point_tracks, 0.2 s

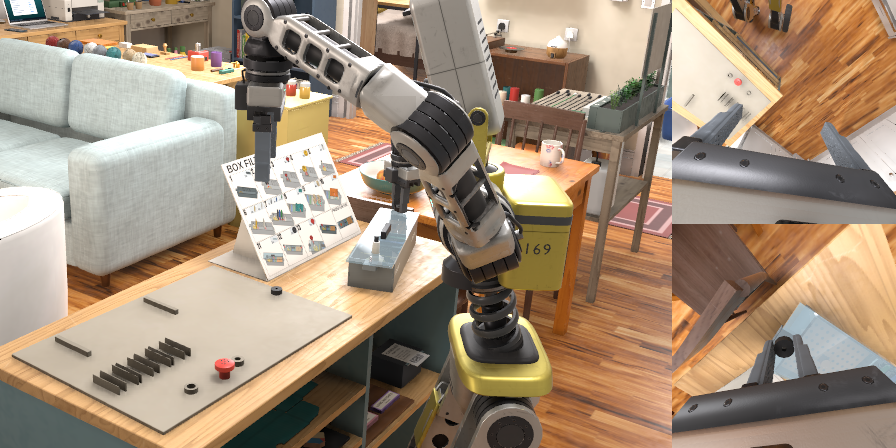R 174 -48 2361, -5 93 36, 51 33 -79, 26. L -103 -93 1264, -5 93 35, -1 35 -94, 110. Base. Camera 878, 5 -93 -35
0: (401.7, 163.5, 2.318)
1: (393.8, 202.9, 2.379)
2: (403.3, 208.1, 2.342)
10: (266.6, 78.5, 1.222)
11: (261.0, 173.0, 1.203)
12: (268.4, 147.9, 1.325)
base: (0.000, 0.000, 0.000)

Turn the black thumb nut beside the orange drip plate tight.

0: (401.7, 163.5, 2.318)
1: (397.7, 204.3, 2.369)
2: (398.7, 206.8, 2.351)
10: (266.5, 78.7, 1.222)
11: (260.9, 173.2, 1.203)
12: (268.3, 148.0, 1.325)
